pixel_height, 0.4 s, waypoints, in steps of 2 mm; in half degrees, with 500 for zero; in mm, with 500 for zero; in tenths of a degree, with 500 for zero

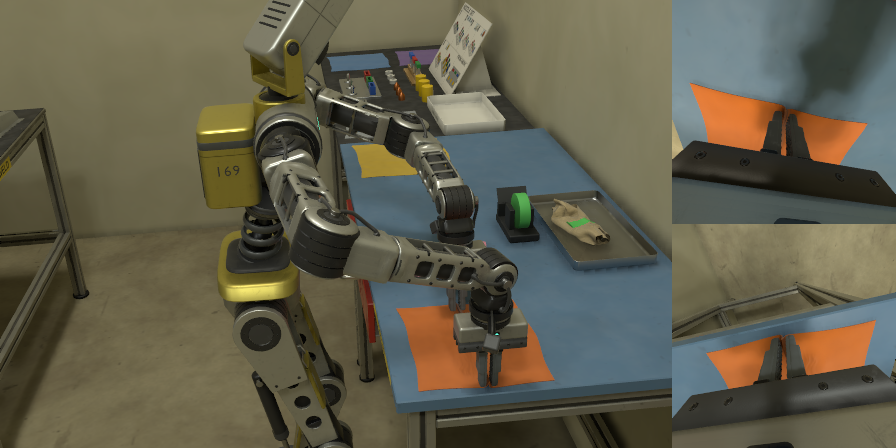R 208 819 1050, 0 100 3, -100 0 -7, 8. L 189 818 1284, 1 99 -11, 100 0 7, 8. Base. Camera 1713, -3 44 90, 100 6 0

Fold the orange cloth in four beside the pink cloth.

R487377446500500501501 L456303446501500501501
